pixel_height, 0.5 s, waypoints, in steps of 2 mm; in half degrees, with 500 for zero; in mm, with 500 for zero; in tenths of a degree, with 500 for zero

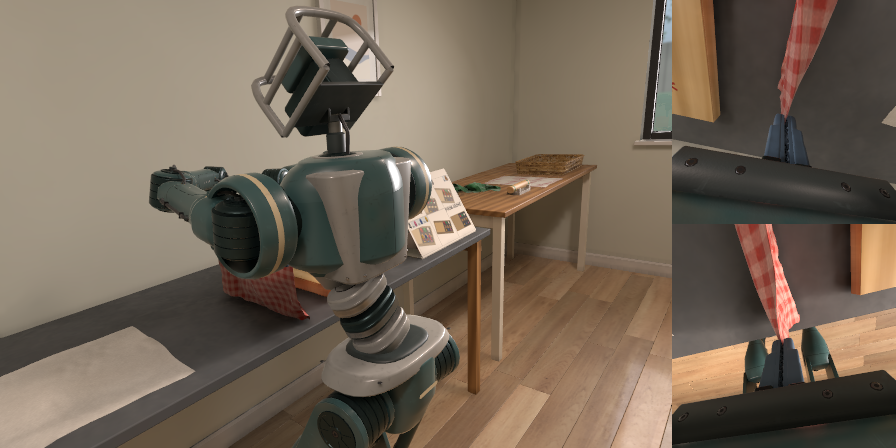R -154 360 1062, 2 100 2, 69 -3 73, 2. L -383 360 1277, -9 99 13, -68 3 -73, 2. Base. Camera 1336, -2 25 97, 100 8 0

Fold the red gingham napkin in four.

R272279471506500494498 L206258470507500494501 B500500500
